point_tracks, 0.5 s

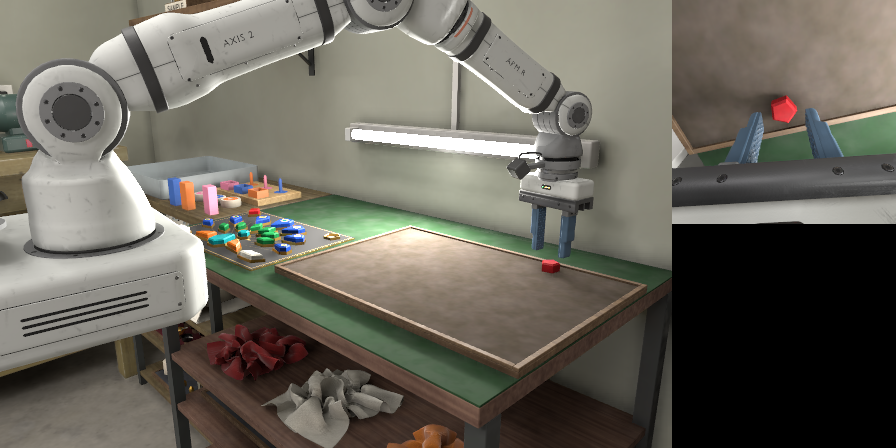R 368 38 945, 3 96 27, -52 -22 82, 43. Base. Camera 355, -3 -96 -27
0: (555.5, 176.2, 0.912)
1: (565.9, 250.0, 0.919)
2: (534.9, 240.8, 0.970)
base: (0.000, 0.000, 0.000)

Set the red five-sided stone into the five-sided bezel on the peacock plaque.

0: (554.2, 190.2, 0.920)
1: (564.5, 263.3, 0.926)
2: (533.8, 253.5, 0.978)
